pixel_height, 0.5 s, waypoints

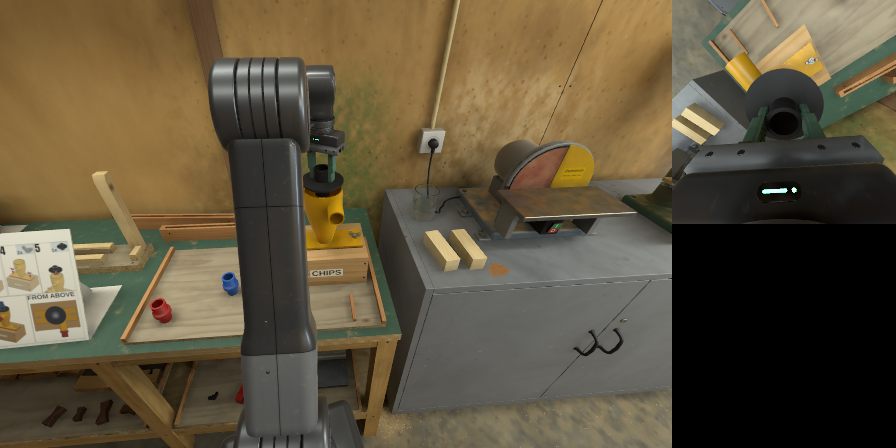R -37 373 707, 0 100 0, -90 0 43, 43. Base. Camera 729, 0 61 80, 100 0 0

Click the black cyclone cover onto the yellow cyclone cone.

R321178343500500500490 B500500500
